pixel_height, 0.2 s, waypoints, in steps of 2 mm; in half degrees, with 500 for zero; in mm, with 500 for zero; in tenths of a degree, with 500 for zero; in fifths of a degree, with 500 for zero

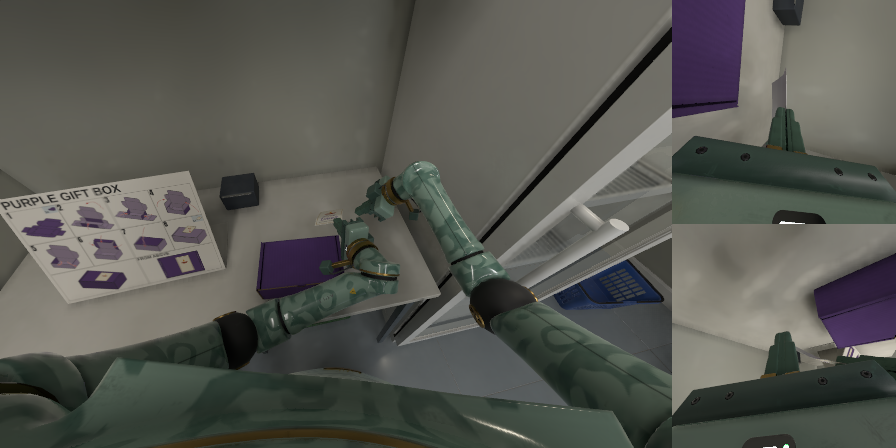R 71 501 443, -57 79 23, -25 11 -96, 0. L 6 475 375, -38 31 87, 2 -94 35, 0. Base. Head 5 52. Camera 1493, 0 79 62, 100 0 0

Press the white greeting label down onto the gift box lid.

R359210497501500500500 L337223510501500500503 B467489535 E501500
